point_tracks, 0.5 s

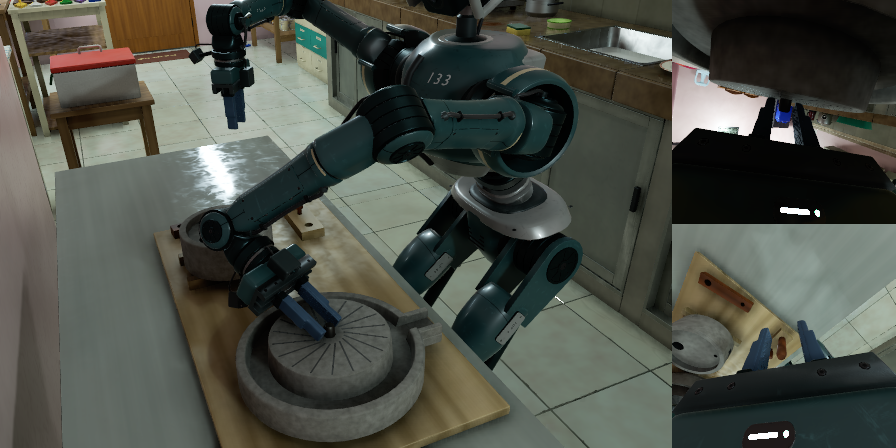R -216 -226 1310, 3 88 47, 21 -47 86, 37. L -17 141 848, 72 64 -26, 61 -40 68, 26. Base. Camera 637, -3 -88 -48
0: (229.2, 63.6, 1.253)
1: (230.9, 123.3, 1.286)
2: (240.2, 114.8, 1.335)
10: (264.7, 266.4, 0.880)
11: (333.1, 314.8, 0.864)
12: (312.9, 331.4, 0.832)
base: (0.000, 0.000, 0.000)

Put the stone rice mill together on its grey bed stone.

0: (230.8, 70.8, 1.233)
1: (231.9, 131.3, 1.266)
2: (242.5, 122.4, 1.314)
10: (262.7, 252.6, 0.870)
11: (331.9, 301.3, 0.854)
12: (311.4, 317.6, 0.823)
